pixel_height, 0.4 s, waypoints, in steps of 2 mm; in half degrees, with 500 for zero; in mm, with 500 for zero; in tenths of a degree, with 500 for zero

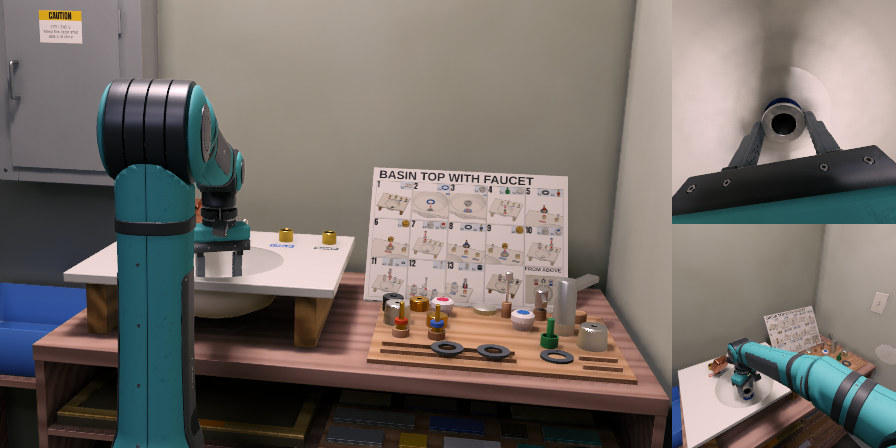R -213 441 1451, -1 100 0, -92 -1 -38, 57. Base. Camera 1328, 1 21 98, 100 -3 0

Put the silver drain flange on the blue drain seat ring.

R218287440500529499490 B500500500
